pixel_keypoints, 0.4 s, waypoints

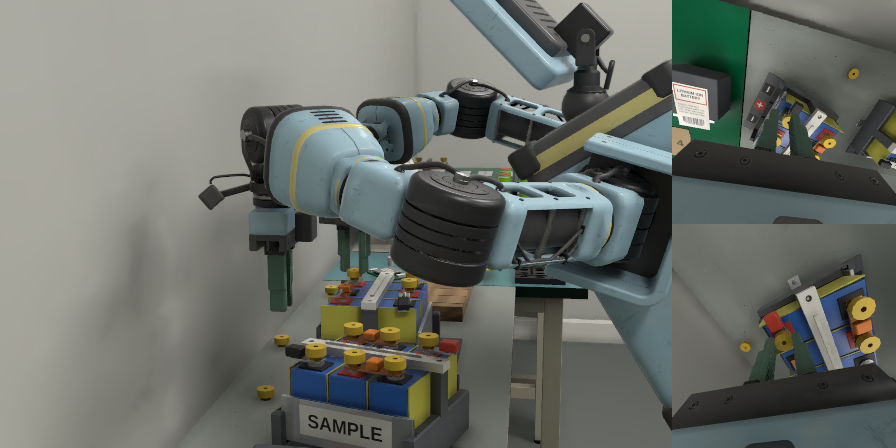R 32 71 1613, 2 98 19, 91 6 -42, 24. L -69 94 1174, 2 98 19, 19 -19 96, 16. Base. Camera 511, -2 -98 -18

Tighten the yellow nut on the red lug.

R516457499503559498532561500 L442470500 B500500500
